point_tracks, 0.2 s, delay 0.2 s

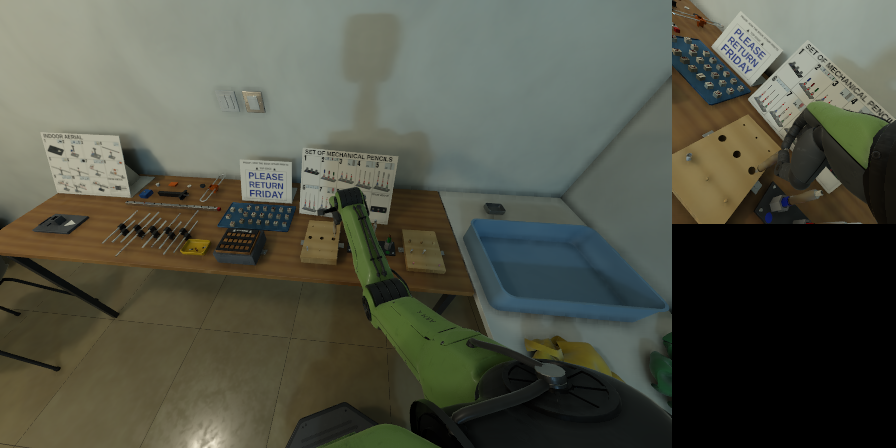R -1 -17 838, -2 64 77, -20 -75 63, 0, tips 18 36 106, 19 53 108, 7 44 65, -10 42 58. Base. Head -17 45. Camera 737, 0 -70 -71
0: (335.1, 194.7, 0.746)
1: (335.1, 220.4, 0.831)
2: (334.1, 216.5, 0.844)
3: (0.018, 0.036, 0.106)
4: (0.019, 0.053, 0.108)
5: (0.007, 0.044, 0.065)
6: (-0.010, 0.042, 0.058)
base: (0.000, 0.000, 0.000)
head: (-0.293, 0.791)

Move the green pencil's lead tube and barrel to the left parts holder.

0: (333.1, 196.1, 0.755)
1: (333.4, 221.2, 0.841)
2: (332.3, 217.2, 0.853)
3: (0.018, 0.039, 0.105)
4: (0.020, 0.050, 0.106)
5: (0.007, 0.044, 0.066)
